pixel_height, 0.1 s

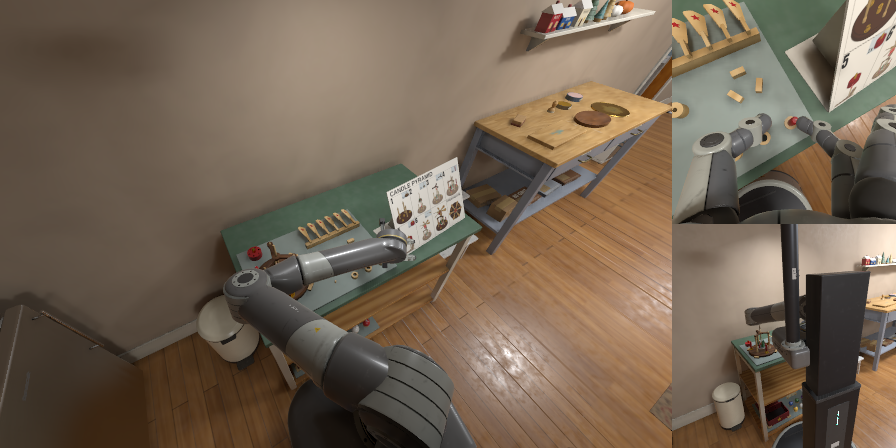R 167 838 639, 4 82 58, 100 -4 -2, 33, tips 0 -29 176, 30 122 159, 0 27 178, -30 124 157. Base. Camera 954, 0 73 68, 100 0 0

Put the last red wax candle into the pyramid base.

R383249107500500500499t500500500i500503497m500500500r500500500 B500500500
